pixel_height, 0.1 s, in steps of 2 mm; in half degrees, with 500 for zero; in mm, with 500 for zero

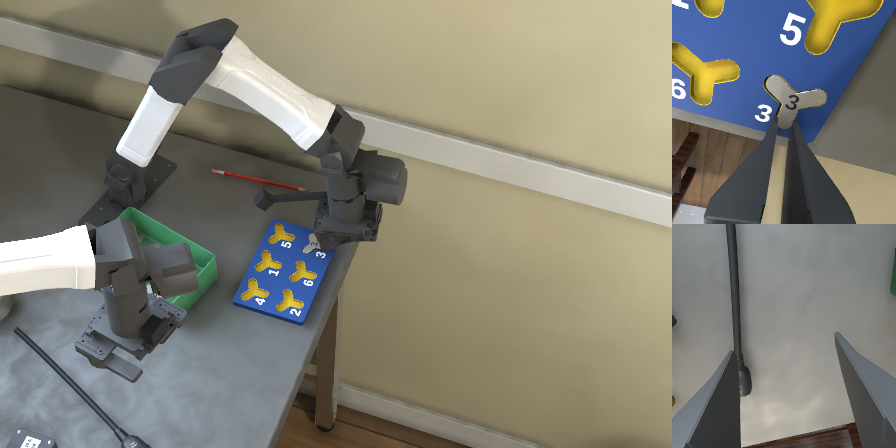R -285 1334 820, -2 100 -2, 50 3 86, 75. L 23 1417 1068, 11 99 -3, 21 1 98, 11. Camera 2262, 2 79 62, 100 -3 0

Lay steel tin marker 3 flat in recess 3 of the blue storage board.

L324242422500500500490
